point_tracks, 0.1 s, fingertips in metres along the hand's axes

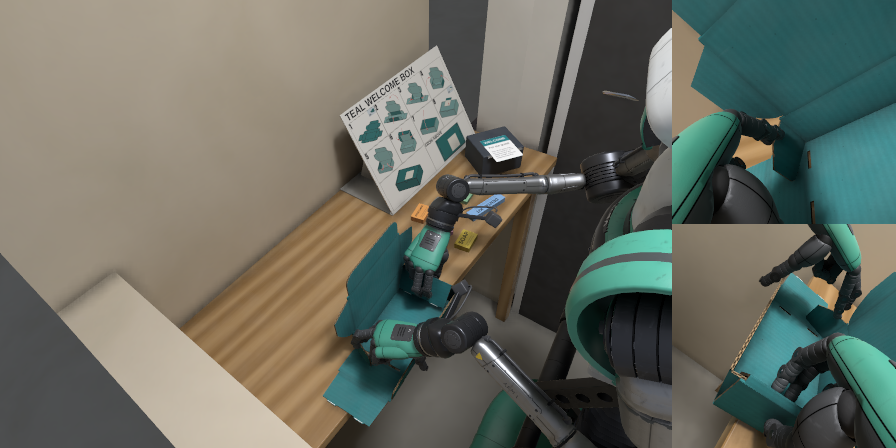R 207 136 1054, 9 75 66, -60 57 -56, 22, tips 15 29 123, 23 67 124, 6 66 124, -10 41 61, -22 40 55. L 103 254 952, -6 64 77, 93 32 -19, 96, tips 14 26 117, 22 -105 124, 7 -109 125, -10 -40 66, -21 -39 60. Base. Camera 910, -13 -70 -70
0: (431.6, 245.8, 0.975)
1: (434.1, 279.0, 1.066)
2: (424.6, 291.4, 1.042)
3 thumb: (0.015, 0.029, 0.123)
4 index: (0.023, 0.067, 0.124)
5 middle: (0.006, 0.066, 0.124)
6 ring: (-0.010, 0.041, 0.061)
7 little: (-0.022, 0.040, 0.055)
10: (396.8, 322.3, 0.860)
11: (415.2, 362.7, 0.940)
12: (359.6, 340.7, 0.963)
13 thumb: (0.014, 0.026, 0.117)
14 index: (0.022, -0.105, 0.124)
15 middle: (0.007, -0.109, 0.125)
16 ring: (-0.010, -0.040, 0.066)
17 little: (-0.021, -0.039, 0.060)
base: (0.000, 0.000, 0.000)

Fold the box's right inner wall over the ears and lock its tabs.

0: (431.0, 245.9, 0.975)
1: (432.0, 281.2, 1.062)
2: (425.8, 289.3, 1.046)
3 thumb: (0.014, 0.037, 0.120)
4 index: (0.023, 0.065, 0.124)
5 middle: (0.006, 0.065, 0.124)
7 little: (-0.021, 0.040, 0.055)
10: (395.7, 323.1, 0.864)
11: (415.6, 363.7, 0.943)
12: (360.1, 342.3, 0.968)
13 thumb: (0.016, 0.010, 0.123)
14 index: (0.023, -0.107, 0.124)
15 middle: (0.007, -0.106, 0.126)
